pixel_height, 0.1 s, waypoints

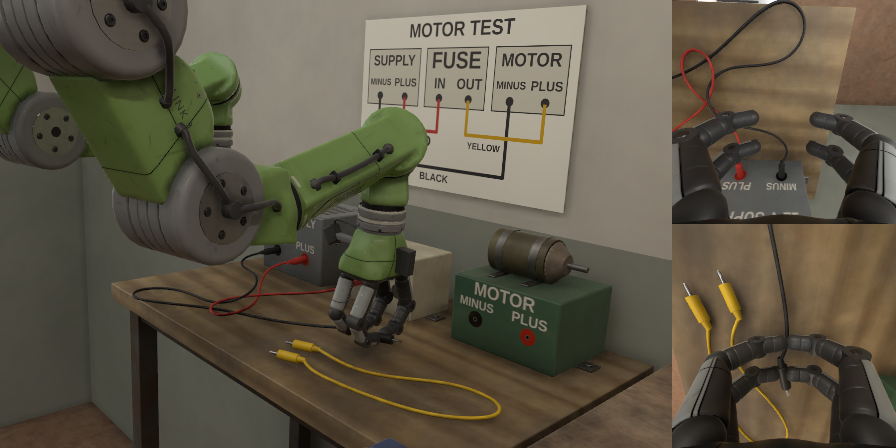R 54 318 796, -5 100 5, 68 0 74, 0, tips 18 -3 130, 18 10 131, -18 9 128, -18 -12 129. L -196 253 1076, 0 100 0, -66 0 75, 50, tips 18 33 132, 18 -33 132, -18 -33 132, -18 33 132. Base. Camera 336, 1 21 98, 100 -4 0

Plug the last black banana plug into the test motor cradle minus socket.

R370330032500485500500t500515485i500484491m500476482r500526481 L213234084500501500501t501500500i500499499m500500501r500500500 B501501500
